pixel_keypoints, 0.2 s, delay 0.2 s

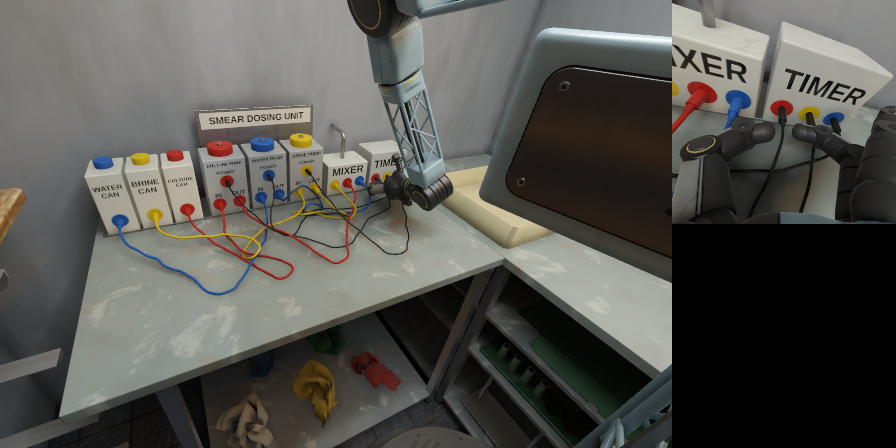R 162 -148 1084, -33 -22 92, 90 -37 24, 20, tips 0 -23 158, 30 122 160, 0 20 160, -30 124 157. Camera 1332, 7 -82 -56

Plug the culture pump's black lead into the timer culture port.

R571432450548430456555425454t500502500i500504496m500498500r500501500
